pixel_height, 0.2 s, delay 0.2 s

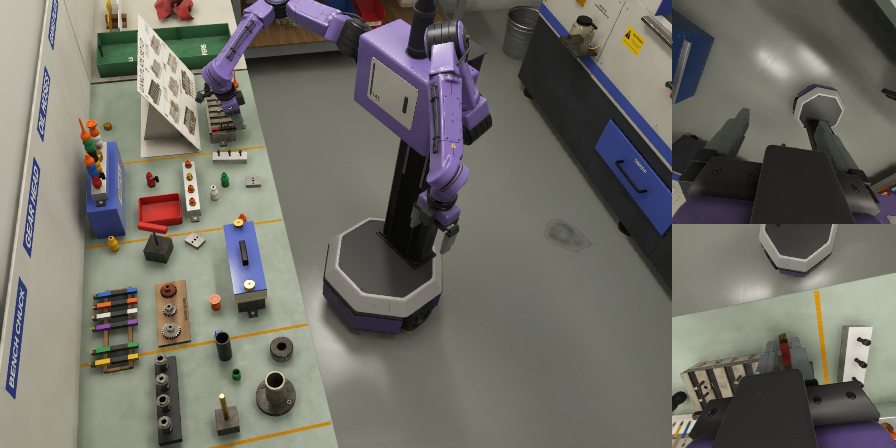R -250 1291 1510, 24 97 6, 24 0 -97, 21. L 299 1106 905, 0 100 0, -62 0 78, 94. Base. Camera 1351, 4 76 64, 100 -6 0

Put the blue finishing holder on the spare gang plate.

R233102147500545506500 L430234245 B500500500
